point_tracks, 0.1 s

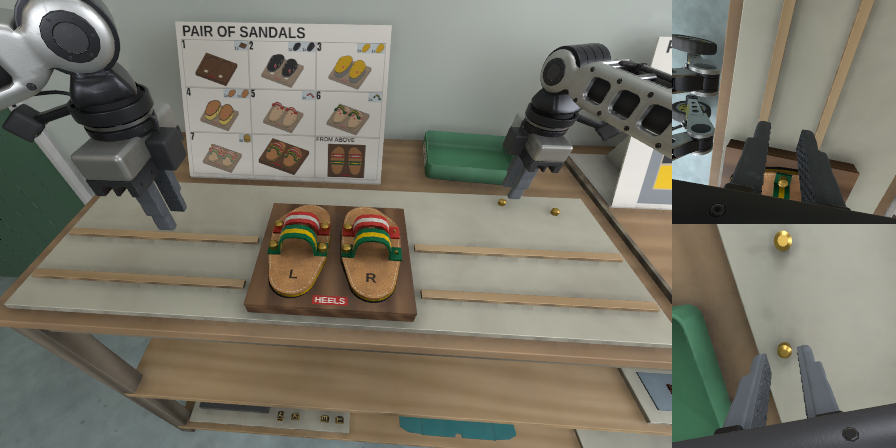R 331 -70 581, 0 69 72, -7 72 -69, 24. L -215 -16 403, 0 69 72, 5 -72 69, 24. Base. Head 3 46. Camera 425, 0 -70 -72
0: (542.5, 127.0, 0.494)
1: (508.3, 178.4, 0.596)
2: (515.9, 193.4, 0.566)
10: (123.9, 125.7, 0.317)
11: (176.2, 199.5, 0.418)
12: (161.8, 222.9, 0.388)
base: (0.000, 0.000, 0.000)
head: (0.053, 0.802)

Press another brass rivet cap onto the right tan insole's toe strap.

0: (541.3, 129.2, 0.497)
1: (507.4, 180.1, 0.599)
2: (514.9, 195.1, 0.568)
10: (124.0, 125.7, 0.317)
11: (176.3, 199.5, 0.418)
12: (161.9, 222.9, 0.388)
head: (0.051, 0.801)
